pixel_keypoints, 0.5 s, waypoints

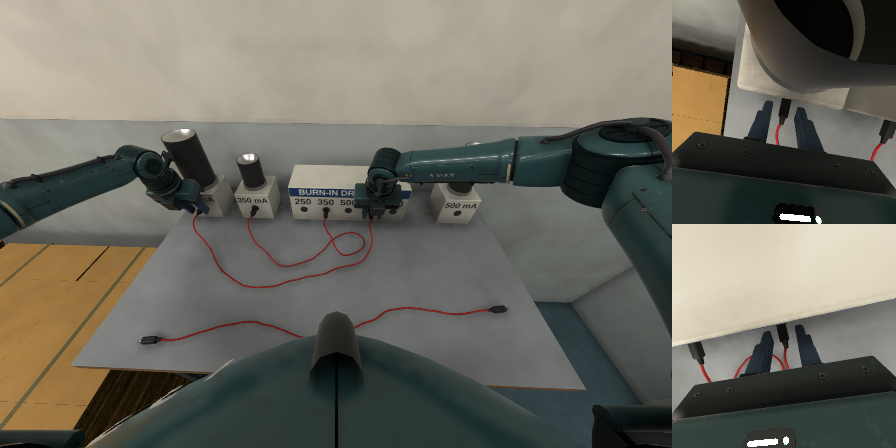R 103 -29 642, 1 40 92, 100 3 -2, 32. L -404 -43 656, 2 41 91, 100 3 -3, 32. Base. Head 0 46. Camera 496, 0 -70 -72

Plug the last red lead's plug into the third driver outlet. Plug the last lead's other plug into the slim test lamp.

R548444402534479424553485411 L321437396360474420339478404 B500500500
